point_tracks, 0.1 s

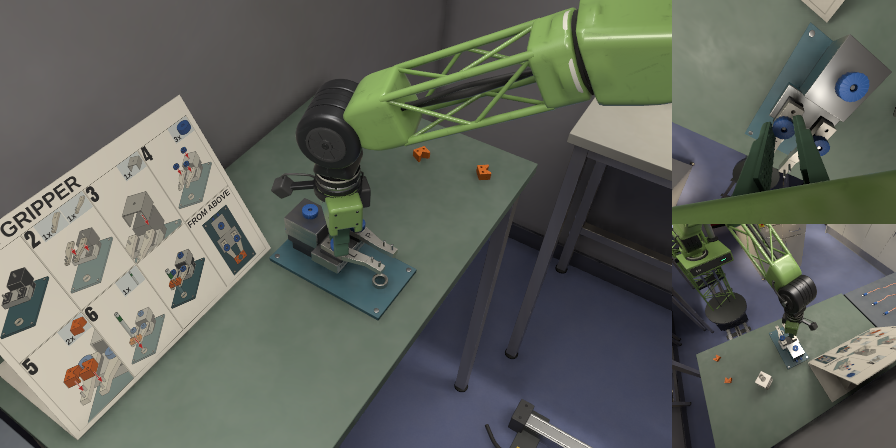R 4 35 1009, 1 68 73, -21 -71 67, 24. Base. Camera 844, -1 -68 -73
0: (337.0, 190.4, 0.921)
1: (340.9, 255.9, 0.994)
2: (334.8, 235.2, 1.024)
base: (0.000, 0.000, 0.000)

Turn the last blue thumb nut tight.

0: (337.0, 190.3, 0.921)
1: (336.2, 258.6, 0.990)
2: (339.5, 232.6, 1.027)
